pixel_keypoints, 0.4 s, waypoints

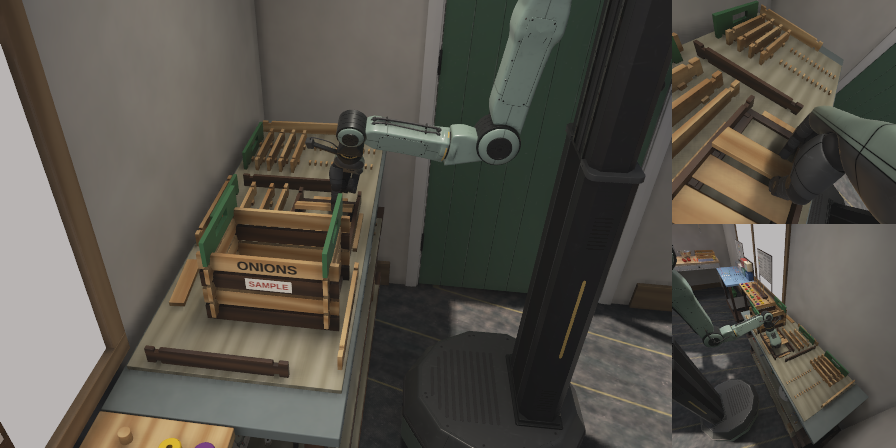R 0 -58 1584, -17 93 34, 15 -32 94, 18, tips 18 28 149, 21 77 150, 8 53 79, -13 45 71. Base. Camera 948, -1 -81 -58

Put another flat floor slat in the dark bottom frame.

R508409504499474508500470499t503520495i503482494m500500501r500500500 B500500500
